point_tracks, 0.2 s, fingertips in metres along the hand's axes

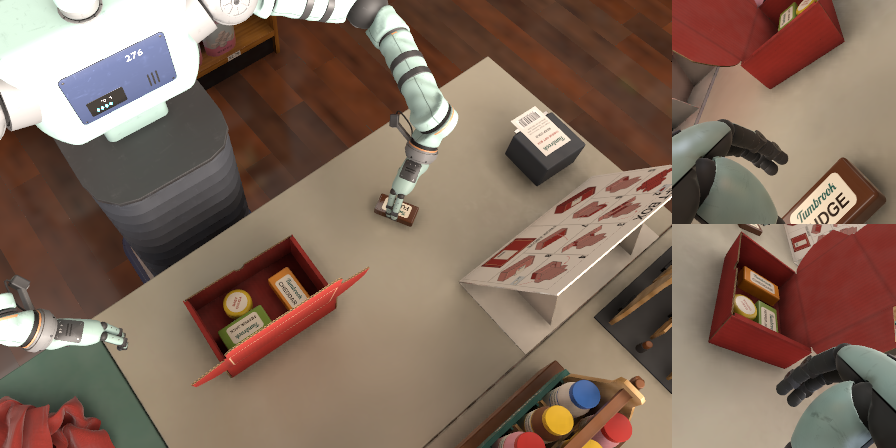R -409 205 990, -1 44 90, 100 -1 2, 54, tips 13 6 104, 18 73 105, 3 73 105. L 134 -53 1212, -1 44 90, 42 -81 41, 71, tips 13 3 105, 18 -81 105, 4 -81 105. Base. Camera 1123, 1 -44 -90
0: (72.5, 320.6, 0.882)
1: (78.7, 340.8, 0.989)
2: (121.5, 340.3, 0.990)
3 thumb: (0.013, 0.006, 0.104)
4 index: (0.018, 0.073, 0.105)
5 middle: (0.003, 0.073, 0.105)
10: (404.5, 168.2, 1.105)
11: (405.5, 181.3, 1.231)
12: (389.5, 215.2, 1.194)
13 thumb: (0.013, 0.003, 0.105)
14 index: (0.018, -0.081, 0.105)
15 middle: (0.004, -0.081, 0.105)
base: (0.000, 0.000, 0.000)

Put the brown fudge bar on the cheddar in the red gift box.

0: (72.5, 320.6, 0.882)
1: (78.8, 340.8, 0.989)
2: (121.6, 340.3, 0.990)
3 thumb: (0.013, 0.007, 0.105)
5 middle: (0.003, 0.072, 0.105)
10: (404.2, 169.5, 1.108)
11: (405.0, 182.6, 1.234)
12: (389.6, 216.0, 1.198)
13 thumb: (0.013, 0.000, 0.105)
14 index: (0.018, -0.078, 0.105)
15 middle: (0.004, -0.078, 0.105)
